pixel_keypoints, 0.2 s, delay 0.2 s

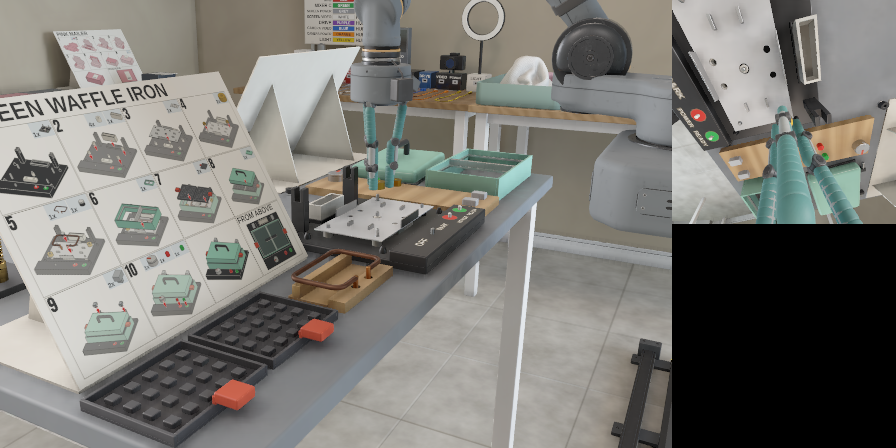R 74 -77 1179, 0 95 31, -100 0 -2, 23. Base. Camera 355, 0 -95 -31

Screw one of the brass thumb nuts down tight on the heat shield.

R542346504550447504531447504 B500500500
